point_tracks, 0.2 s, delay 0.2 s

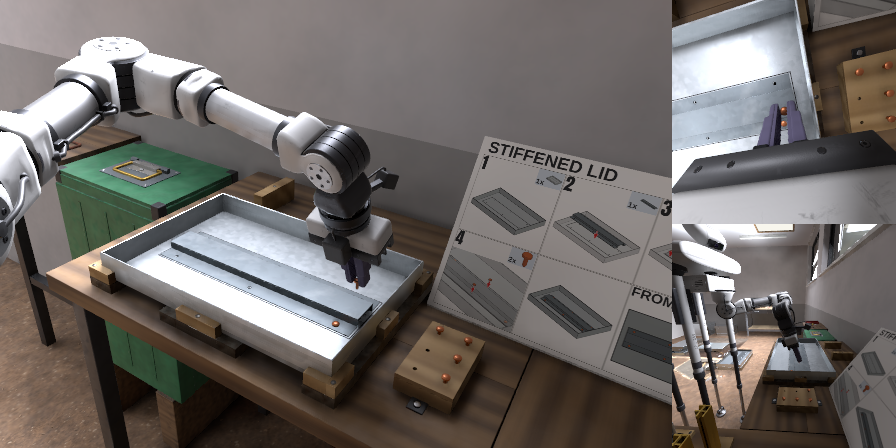R 33 78 794, 15 70 70, 85 28 -45, 10. Base. Camera 540, 5 -88 -47
0: (346.3, 218.6, 0.709)
1: (348.1, 271.3, 0.801)
2: (365.5, 277.7, 0.787)
base: (0.000, 0.000, 0.000)

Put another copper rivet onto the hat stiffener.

0: (287.3, 198.3, 0.768)
1: (297.4, 250.4, 0.857)
2: (307.7, 254.3, 0.848)
